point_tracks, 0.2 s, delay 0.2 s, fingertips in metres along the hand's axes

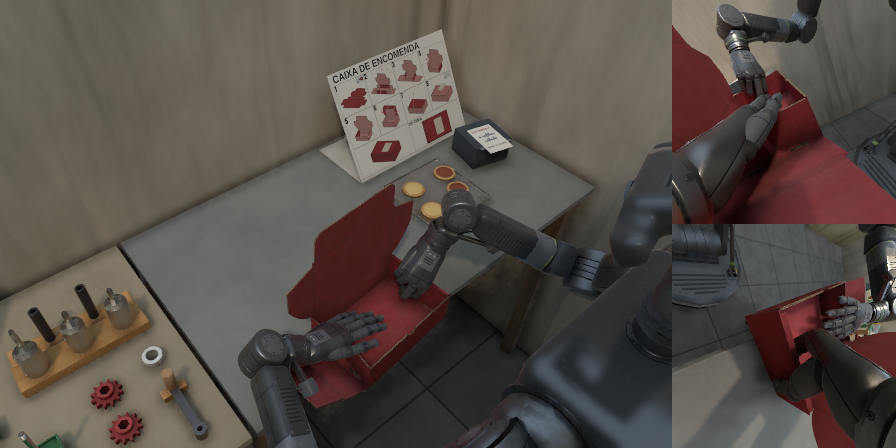R 164 131 1226, -26 34 90, -41 81 -42, 20, tips 14 28 125, 24 62 125, 6 63 125, -10 40 60, -22 40 54. L 30 282 1117, 39 60 70, -70 68 -19, 29, tips 51 -105 75, 27 -143 96, 4 -153 102, -17 -145 97, -40 -123 85. Base. Camera 1838, 0 -71 -71
0: (431.2, 267.6, 1.118)
1: (411.8, 274.5, 1.234)
2: (405.5, 289.7, 1.218)
3 thumb: (0.014, 0.028, 0.125)
4 index: (0.024, 0.062, 0.125)
5 middle: (0.006, 0.063, 0.125)
6 ring: (-0.010, 0.040, 0.060)
7 little: (-0.022, 0.040, 0.054)
10: (325.9, 335.1, 1.033)
11: (341.4, 371.0, 1.112)
12: (358.2, 353.4, 1.121)
13 thumb: (0.051, -0.105, 0.075)
14 index: (0.027, -0.143, 0.096)
15 middle: (0.004, -0.153, 0.102)
16 ring: (-0.017, -0.145, 0.097)
17 little: (-0.040, -0.123, 0.085)
base: (0.000, 0.000, 0.000)

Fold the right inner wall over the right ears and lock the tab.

0: (432.3, 270.6, 1.118)
1: (410.4, 276.4, 1.233)
2: (406.7, 287.4, 1.223)
3 thumb: (0.016, 0.040, 0.122)
4 index: (0.023, 0.059, 0.124)
5 middle: (0.006, 0.060, 0.124)
6 ring: (-0.010, 0.040, 0.066)
7 little: (-0.021, 0.039, 0.059)
10: (325.7, 337.3, 1.038)
11: (341.8, 374.0, 1.115)
12: (358.6, 356.0, 1.125)
14 index: (0.027, -0.144, 0.096)
15 middle: (0.004, -0.154, 0.102)
16 ring: (-0.017, -0.145, 0.098)
